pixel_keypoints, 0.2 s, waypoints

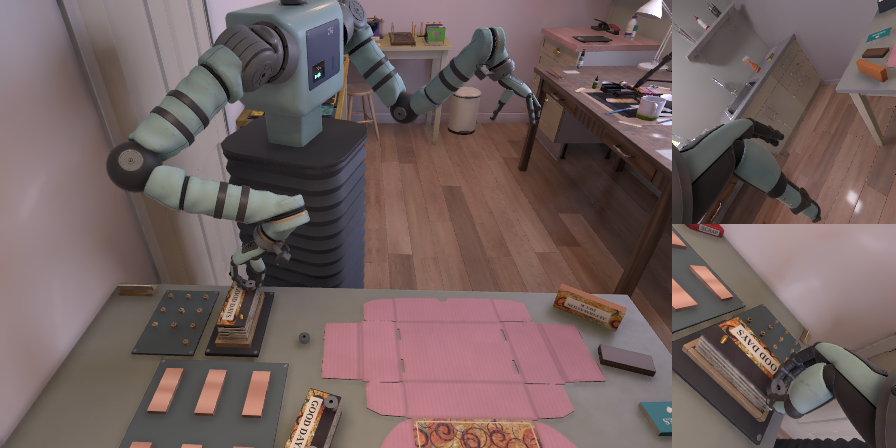R -188 130 916, 3 83 56, -100 -1 7, 17, tips 12 24 104, 20 53 105, 5 54 105. L 467 -277 1096, 2 82 57, -92 -21 34, 81, tips 13 10 103, 18 -89 104, 3 -90 105. Base. Camera 1519, -3 -82 -57

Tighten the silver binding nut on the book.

R406521499418589496410584503t501509498i499496499m499495498 L685272500 B500500500
